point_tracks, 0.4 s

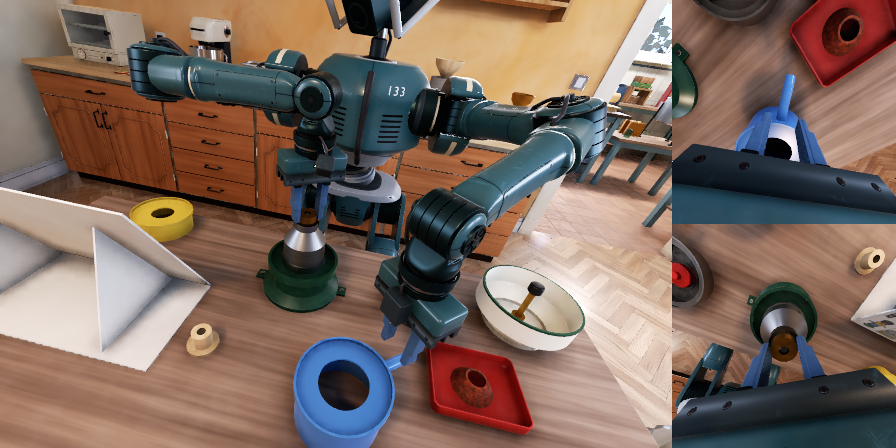R -54 -21 564, -13 82 55, -88 16 -45, 35. L 90 172 432, -13 83 54, 49 53 -69, 34. Base. Camera 481, 13 -83 -54
0: (312.4, 151.1, 0.498)
1: (319.7, 210.1, 0.577)
2: (292.7, 214.2, 0.552)
10: (421.5, 282.2, 0.367)
11: (410.1, 358.1, 0.414)
12: (386.1, 327.9, 0.451)
base: (0.000, 0.000, 0.000)

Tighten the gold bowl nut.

0: (312.8, 151.2, 0.498)
1: (311.5, 213.8, 0.562)
2: (301.8, 210.5, 0.567)
